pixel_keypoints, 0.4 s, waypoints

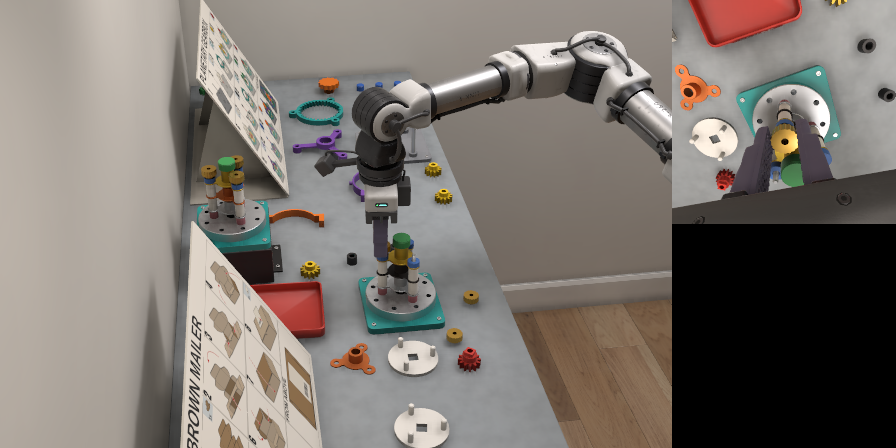R 69 30 1428, 3 83 55, 1 -55 83, 23. Base. Camera 1740, -3 -83 -55

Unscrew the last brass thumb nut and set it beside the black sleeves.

R544431498558539500528520496 B500500500
